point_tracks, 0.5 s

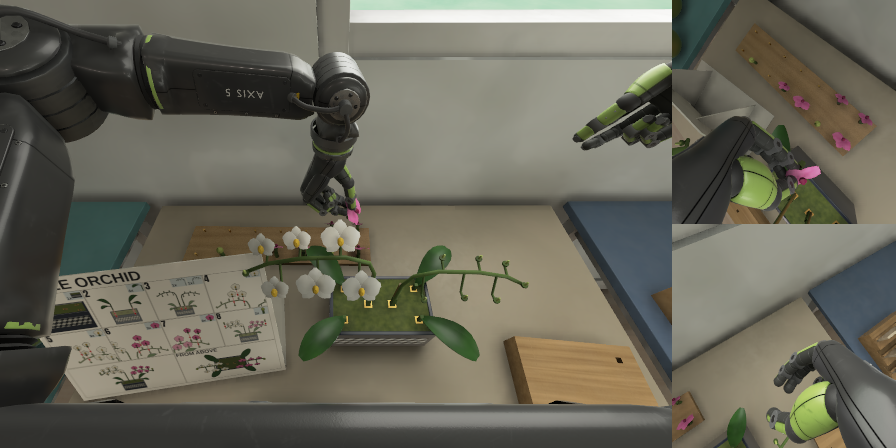R 366 -128 395, -55 50 67, 75 -7 66, 25, tips 15 27 124, 23 67 125, 6 67 125, -10 40 66, -21 39 60. L 19 -34 511, 52 61 60, 84 -20 -51, 0, tips 15 -37 124, 24 -51 126, 6 -53 125, -10 -41 61, -22 -40 55. Base. Head 0 54. Camera 682, 0 -58 -81
0: (708.0, 60.5, 0.315)
1: (584.5, 132.3, 0.381)
2: (588.5, 136.8, 0.410)
3: (0.015, 0.027, 0.124)
4: (0.023, 0.067, 0.125)
5: (0.006, 0.067, 0.125)
6: (-0.010, 0.040, 0.066)
7: (-0.021, 0.039, 0.060)
10: (308.1, 156.5, 0.438)
11: (349.6, 203.5, 0.505)
12: (340.4, 206.0, 0.516)
13: (0.015, -0.037, 0.124)
14: (0.024, -0.051, 0.126)
15: (0.006, -0.053, 0.125)
16: (-0.010, -0.041, 0.061)
17: (-0.022, -0.040, 0.055)
base: (0.000, 0.000, 0.000)
head: (0.002, 0.948)

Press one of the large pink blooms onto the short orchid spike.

0: (708.2, 60.3, 0.315)
1: (584.6, 132.2, 0.380)
2: (588.6, 136.7, 0.410)
5: (0.006, 0.066, 0.125)
6: (-0.010, 0.041, 0.066)
7: (-0.021, 0.039, 0.059)
10: (358.1, 151.9, 0.400)
11: (382.2, 222.8, 0.443)
12: (373.6, 220.7, 0.459)
13: (0.016, -0.042, 0.123)
14: (0.023, -0.049, 0.125)
15: (0.007, -0.051, 0.125)
17: (-0.021, -0.040, 0.055)
